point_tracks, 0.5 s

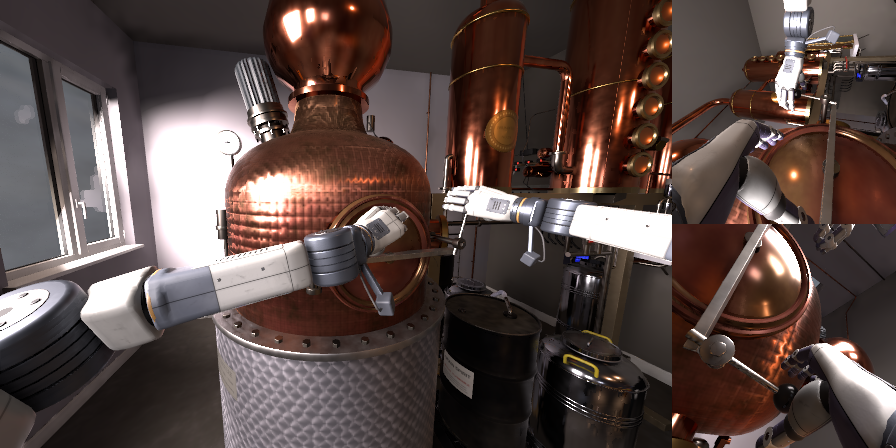R 366 -45 647, 2 -9 100, -97 -26 -1, 88, tips 15 -11 123, 22 94 127, 5 89 127, -12 93 123, -29 91 109. L 106 38 513, 10 23 97, -79 61 -6, 96, tips 17 16 122, 21 -105 124, 4 -106 125, -13 -106 122, -28 -103 103. Base. Camera 1541, 0 -99 -13
0: (489.4, 208.8, 0.528)
1: (479.5, 212.4, 0.648)
2: (443.7, 202.6, 0.647)
3: (0.015, -0.011, 0.123)
4: (0.022, 0.094, 0.127)
5: (0.005, 0.089, 0.127)
6: (-0.012, 0.093, 0.123)
7: (-0.029, 0.091, 0.109)
10: (387.8, 228.9, 0.397)
11: (361.4, 255.4, 0.509)
12: (400.9, 224.4, 0.516)
13: (0.017, 0.016, 0.122)
14: (0.021, -0.105, 0.124)
15: (0.004, -0.106, 0.125)
16: (-0.013, -0.106, 0.122)
17: (-0.028, -0.103, 0.103)
base: (0.000, 0.000, 0.000)

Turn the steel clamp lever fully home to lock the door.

0: (515.3, 210.3, 0.464)
1: (500.6, 214.6, 0.584)
2: (457.8, 202.8, 0.583)
3: (0.015, -0.012, 0.123)
4: (0.021, 0.105, 0.124)
5: (0.004, 0.106, 0.126)
6: (-0.012, 0.107, 0.122)
7: (-0.028, 0.104, 0.103)
10: (396.1, 234.5, 0.336)
11: (364.1, 263.4, 0.449)
12: (408.8, 228.2, 0.456)
13: (0.015, 0.012, 0.123)
14: (0.021, -0.106, 0.124)
17: (-0.028, -0.105, 0.102)
